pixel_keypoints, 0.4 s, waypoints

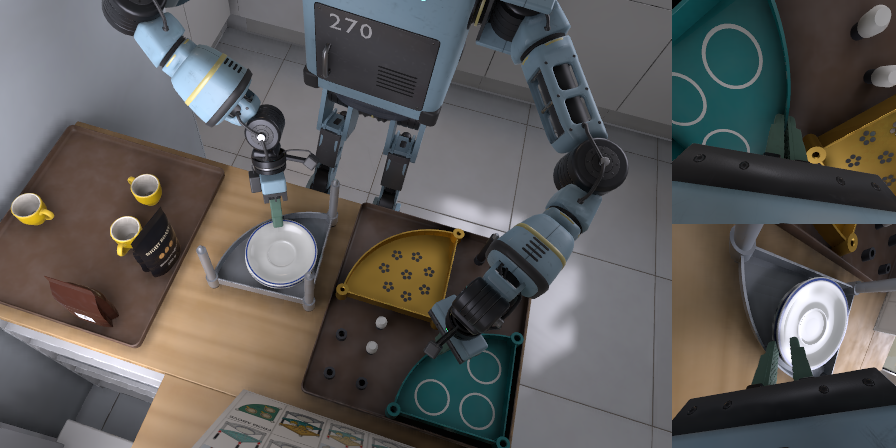R -125 -13 1132, 5 82 57, 20 55 -81, 18. L 208 244 1062, -16 53 84, -46 -79 41, 3. Base. Camera 1931, 5 -47 -88

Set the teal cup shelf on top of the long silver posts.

R428392466433448491435485459 L624648505600675503605686506 B500500500
